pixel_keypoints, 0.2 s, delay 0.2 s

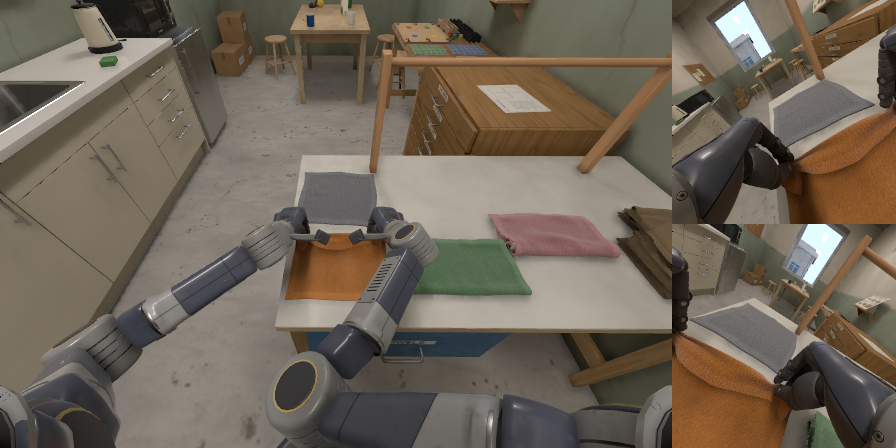R 99 25 725, -15 43 89, -1 -90 43, 0, tips 15 40 124, 22 54 127, 2 50 125, -13 47 122, -28 49 109. L -85 25 725, 16 42 89, 0 90 -43, 0, tips 16 -37 124, 21 -52 126, 7 -51 125, -13 -47 122, -28 -49 110. Base. Head 0 48. Camera 1419, 0 -67 -74

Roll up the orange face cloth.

R550495484535520497535509493t506544473i496471485m504488493r500500500 L454494485468519497468509493t506457474i497527486m498513493r500500500l501499500 B500500500 E500500
